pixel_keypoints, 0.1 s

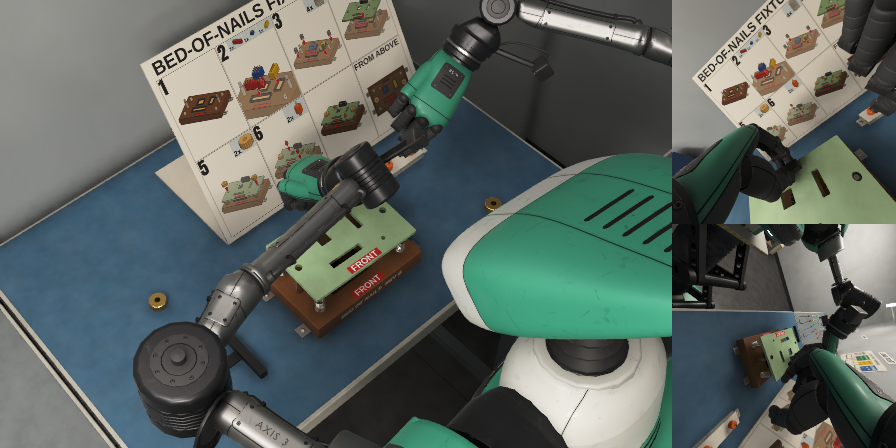R 106 -124 1366, -42 43 80, -38 71 -59, 22, tips 15 21 124, 15 73 125, 6 43 74, -10 40 66, -21 39 59. L -23 -19 1340, -2 57 82, 66 62 -42, 6, tips 15 -35 124, 23 -56 125, 6 -57 124, -10 -42 56, -22 -42 51. Camera 1156, -1 -61 -80

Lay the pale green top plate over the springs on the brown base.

R615303500t500500500i500499500m500500500r500501499l500500499 L475397505486487503477476502t507456473i496523488m498521487r500501501l500500500
